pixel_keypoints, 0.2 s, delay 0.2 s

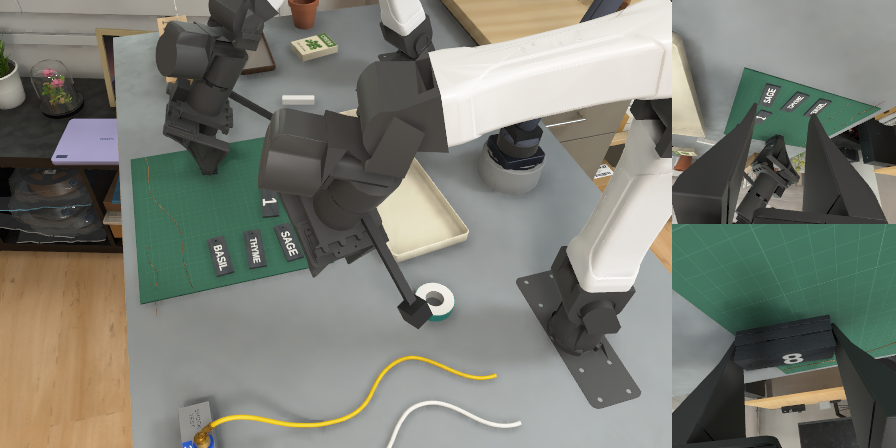R -211 -117 943, -50 63 59, 15 73 -66, 75. L -4 46 660, -28 30 91, -88 31 -37, 44. Camera 640, 1 -67 -74

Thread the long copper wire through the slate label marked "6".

R401310502373369497372416509 L529515500
